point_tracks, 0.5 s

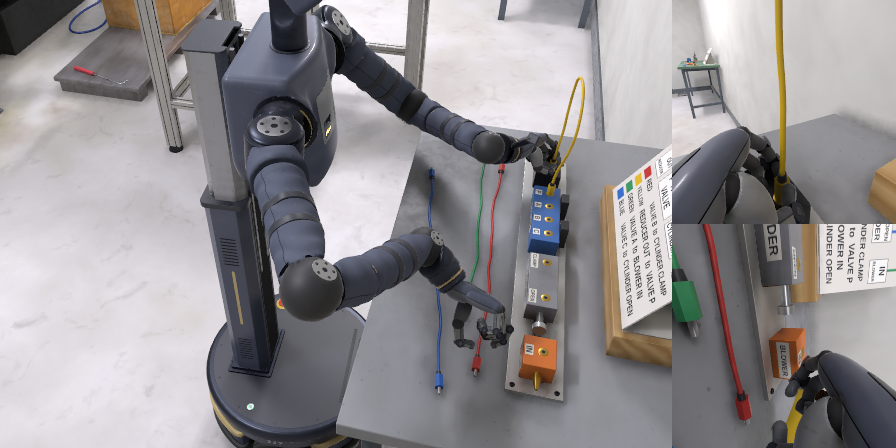R 271 234 1223, 3 100 -2, 100 -3 1, 16, tips 17 25 106, 17 69 108, 6 43 74, -10 40 66, -21 39 59. L 529 -138 1605, 68 60 41, -43 79 -44, 1, tips 23 -36 105, 19 -59 107, 6 -45 63, -10 -43 55, -22 -42 51. Base. Camera 1057, -1 -74 -68
0: (479.8, 284.6, 1.225)
1: (472.3, 350.1, 1.222)
2: (491.6, 349.5, 1.223)
3: (0.017, 0.025, 0.106)
4: (0.017, 0.069, 0.108)
5: (0.006, 0.043, 0.074)
6: (-0.010, 0.040, 0.066)
7: (-0.021, 0.039, 0.059)
10: (525.9, 133.3, 1.556)
11: (552.5, 169.3, 1.601)
12: (555.1, 162.7, 1.610)
13: (0.023, -0.036, 0.105)
14: (0.019, -0.059, 0.107)
15: (0.006, -0.045, 0.063)
16: (-0.010, -0.043, 0.055)
17: (-0.022, -0.042, 0.051)
base: (0.000, 0.000, 0.000)

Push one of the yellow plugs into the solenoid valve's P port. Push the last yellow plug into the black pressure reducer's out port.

0: (479.6, 284.6, 1.225)
1: (472.0, 350.1, 1.223)
2: (491.5, 349.5, 1.223)
5: (0.006, 0.044, 0.074)
10: (512.2, 121.0, 1.536)
11: (534.0, 160.0, 1.590)
12: (538.7, 151.0, 1.600)
13: (0.022, -0.029, 0.106)
14: (0.018, -0.065, 0.108)
15: (0.006, -0.045, 0.065)
16: (-0.011, -0.043, 0.056)
17: (-0.021, -0.042, 0.051)
